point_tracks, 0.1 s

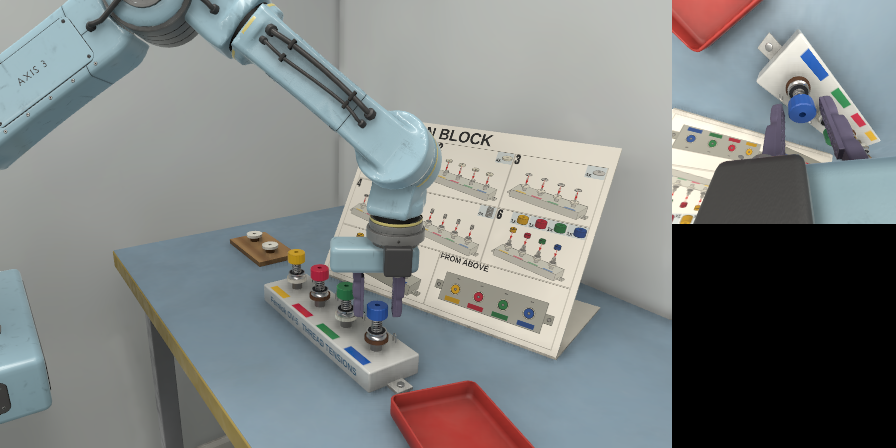R 70 103 704, -1 94 34, -100 -1 -1, 36. Camera 427, 0 -94 -34
0: (395.3, 214.3, 0.664)
1: (413.0, 304.9, 0.705)
2: (368.7, 304.7, 0.704)

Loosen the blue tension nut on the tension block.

0: (393.6, 216.9, 0.655)
1: (410.2, 313.7, 0.683)
2: (368.8, 303.0, 0.708)
